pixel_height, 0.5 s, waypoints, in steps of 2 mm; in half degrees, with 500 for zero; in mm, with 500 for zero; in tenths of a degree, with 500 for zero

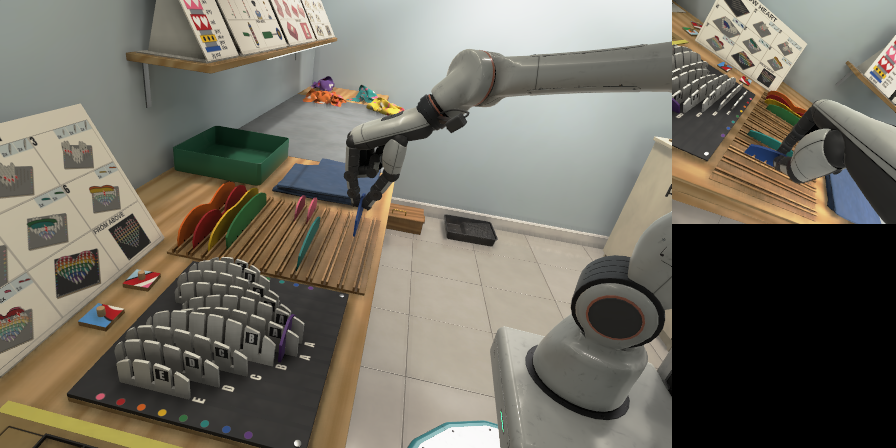R 90 323 738, -8 100 3, -96 -8 27, 0, tips 21 57 176, 23 76 178, 9 63 89, -14 60 80, -31 60 72. Base. Camera 1302, 5 46 89, 99 -12 0

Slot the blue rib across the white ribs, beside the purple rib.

R330220489499500501500t501513496i502487495m500500500r500500500l501499501
